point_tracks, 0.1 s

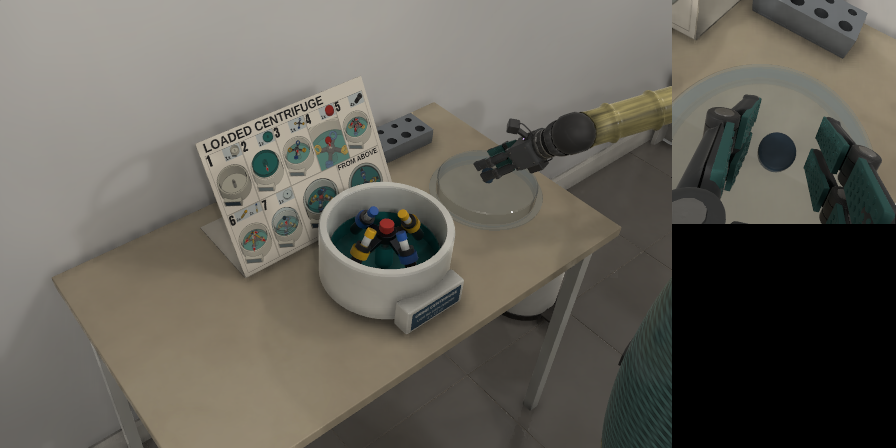R 359 -139 1679, -55 20 81, 64 -53 56, 50. Base. Camera 1146, 1 -72 -69
0: (530.9, 147.8, 1.582)
1: (482.9, 170.0, 1.659)
2: (498.6, 155.4, 1.699)
base: (0.000, 0.000, 0.000)

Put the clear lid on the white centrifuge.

0: (527.6, 151.3, 1.592)
1: (480.1, 173.3, 1.669)
2: (495.7, 158.7, 1.709)
